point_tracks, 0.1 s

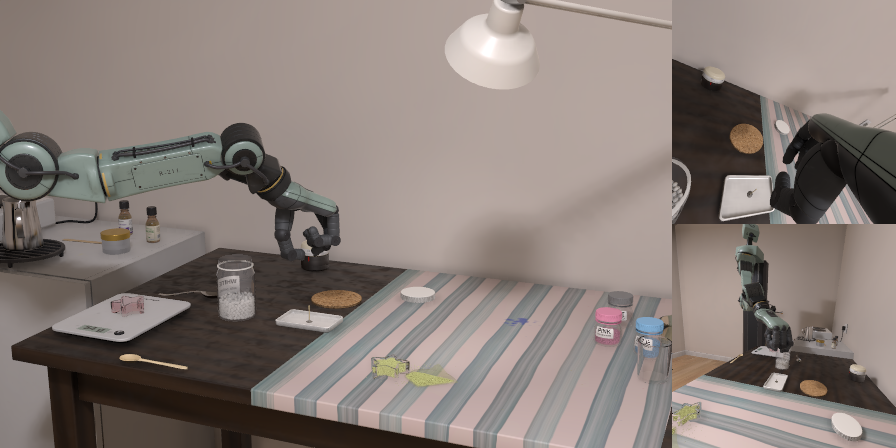R -47 63 1720, 8 95 29, 82 -23 53, 6, tips 22 38 128, 24 74 131, 8 53 89, -13 48 80. Camera 600, -1 -97 -24
0: (302.7, 194.2, 1.685)
1: (302.9, 259.8, 1.713)
2: (314.8, 256.2, 1.727)
3: (0.022, 0.038, 0.128)
4: (0.024, 0.074, 0.131)
5: (0.008, 0.053, 0.089)
6: (-0.013, 0.048, 0.080)

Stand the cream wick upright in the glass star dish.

0: (302.9, 204.7, 1.690)
1: (303.2, 270.0, 1.718)
2: (315.1, 266.3, 1.731)
3: (0.023, 0.038, 0.128)
4: (0.024, 0.075, 0.130)
